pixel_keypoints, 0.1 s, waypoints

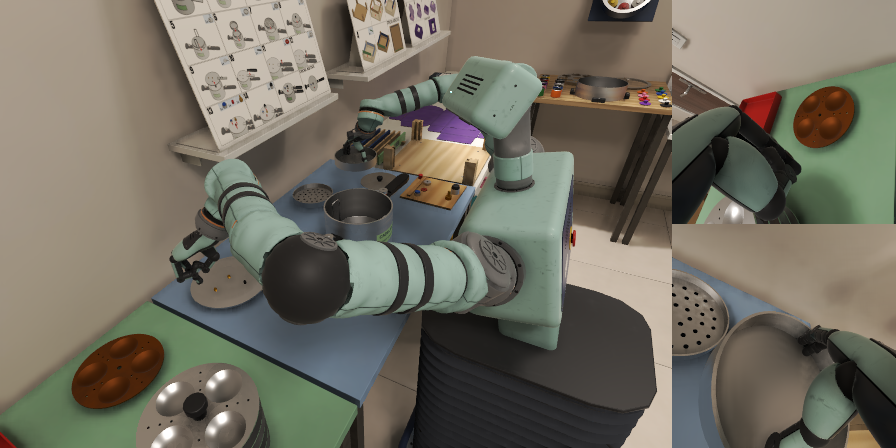R 67 -212 1296, 9 87 49, -44 -41 80, 81, tips 1 -11 99, 18 110 90, 4 107 94. L -251 102 708, 5 83 56, 94 -23 25, 0, tips 18 -37 68, 15 -40 104, 5 -37 63. Base. Camera 685, -5 -83 -56

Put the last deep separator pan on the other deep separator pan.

R516352478527413477513400479t510460463i501506495m501528473 L346502499369580499358585499t500500500i500499500m500500500 B500499500
